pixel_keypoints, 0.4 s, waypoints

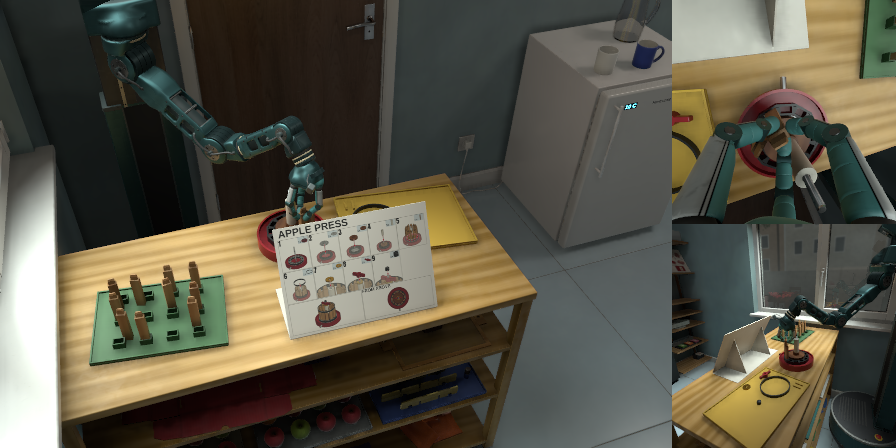R -99 -26 1854, -16 89 43, -92 -28 26, 11, tips 0 -15 152, 10 6 150, -14 8 153. Base. Camera 1344, -1 -76 -65

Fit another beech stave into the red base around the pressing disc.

R469428498467487502461484500t500503498i500500501m503497498 B500500500
